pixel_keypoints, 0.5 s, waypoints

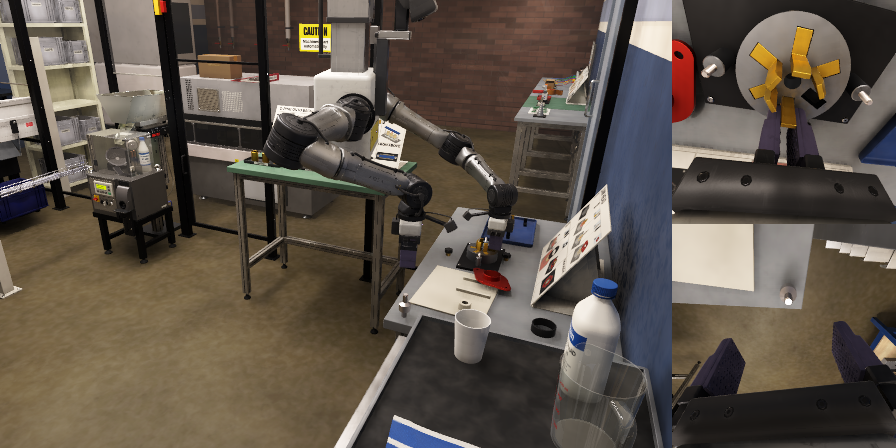R 190 78 1270, -1 92 38, -19 38 -91, 94. L 528 69 1617, 0 92 38, 42 -35 84, 11. Camera 746, 1 -92 -39

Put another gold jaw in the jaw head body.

R574479500 L662482502657531499656534505
